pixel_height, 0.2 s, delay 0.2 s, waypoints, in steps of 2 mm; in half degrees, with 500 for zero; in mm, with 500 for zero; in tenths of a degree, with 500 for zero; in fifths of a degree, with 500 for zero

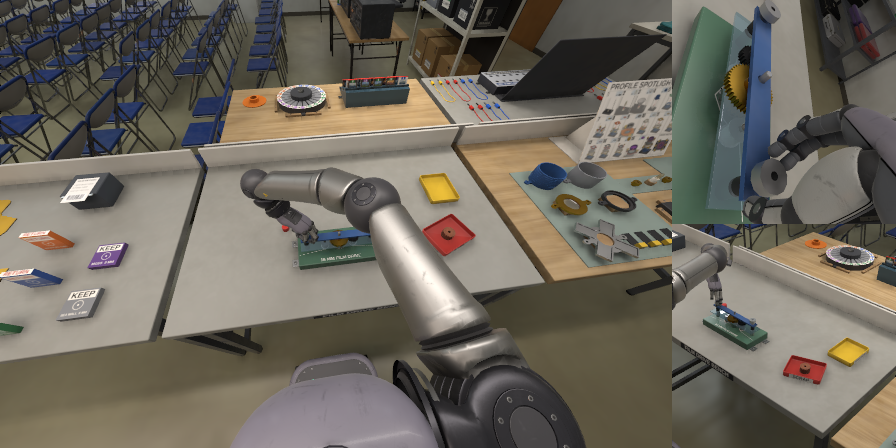R -91 548 343, 0 100 0, 91 0 -42, 33, tips 13 16 104, 20 62 106, 5 62 105, -8 34 55. Base. Head -8 55. Camera 1451, 0 82 57, 100 0 0

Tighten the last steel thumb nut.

R304234452499381500501t500500500i500500500m500500500r500500499 B500500500 E505495
